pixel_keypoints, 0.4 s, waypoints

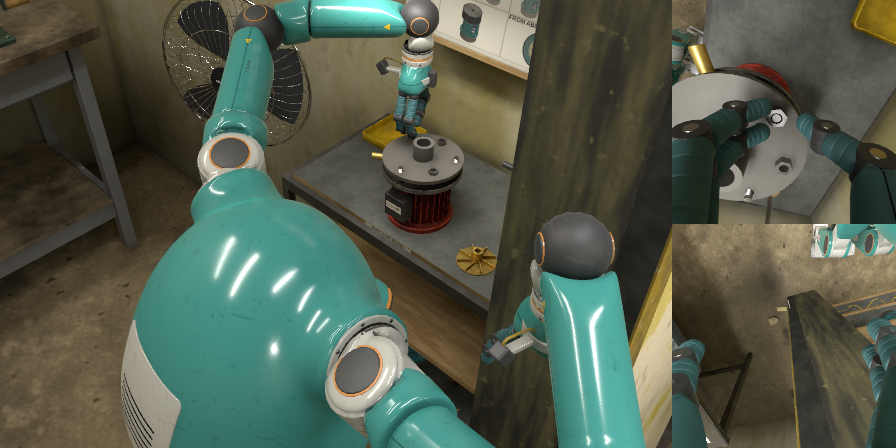R 239 199 856, 3 75 66, -53 -55 64, 126, tips 0 -75 146, 12 74 147, -12 74 147. L 159 -205 1484, 2 75 66, 51 -58 64, 20, tips 0 19 145, 12 -18 147, -12 -19 147. Base. Camera 1024, -3 -75 -66

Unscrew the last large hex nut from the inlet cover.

R715649500 L580275499585351491568352507t500500500i500500500m500500500 B500500500
